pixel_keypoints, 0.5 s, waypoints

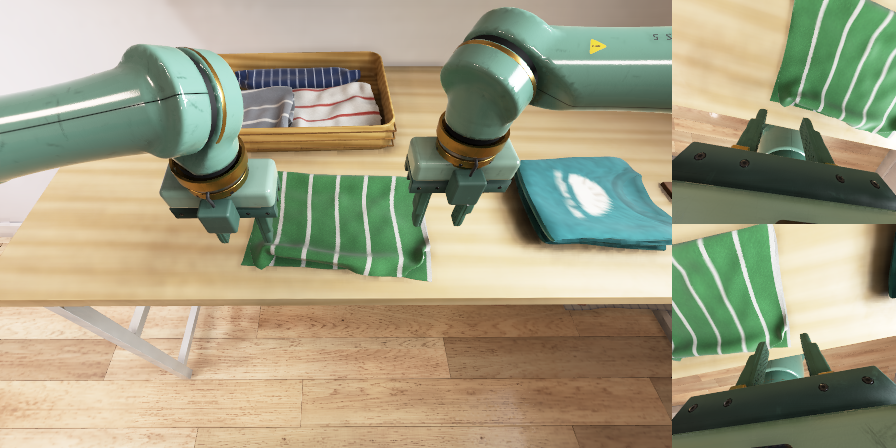R 141 -11 454, 1 59 81, 100 -1 0, 45. L -120 11 435, 0 51 86, 100 -1 1, 47. Base. Head 0 54. Camera 1236, 0 -58 -81

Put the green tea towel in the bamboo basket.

R627387499 L382425499 B543500501
